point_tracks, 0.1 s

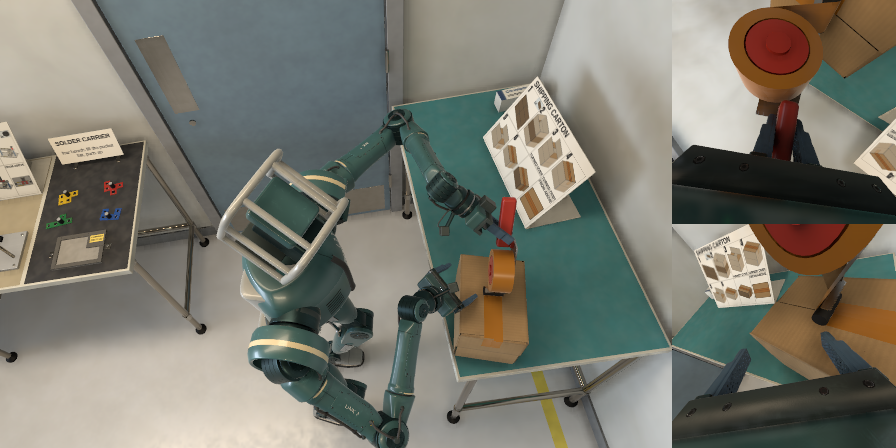R 341 161 1341, 72 -24 65, 57 74 -35, 99. L 426 29 1207, 81 57 14, 18 -46 87, 22. Base. Camera 1468, -11 -52 -85
0: (432.9, 295.8, 1.262)
1: (444.5, 264.5, 1.361)
2: (472.7, 298.3, 1.320)
10: (469.1, 207.1, 1.191)
11: (505.2, 230.8, 1.225)
12: (507.3, 238.9, 1.189)
base: (0.000, 0.000, 0.000)

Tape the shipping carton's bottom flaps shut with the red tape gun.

0: (434.3, 297.5, 1.271)
1: (444.6, 266.6, 1.373)
2: (472.0, 300.8, 1.335)
10: (469.5, 190.0, 1.236)
11: (504.8, 216.6, 1.257)
12: (505.9, 219.6, 1.238)
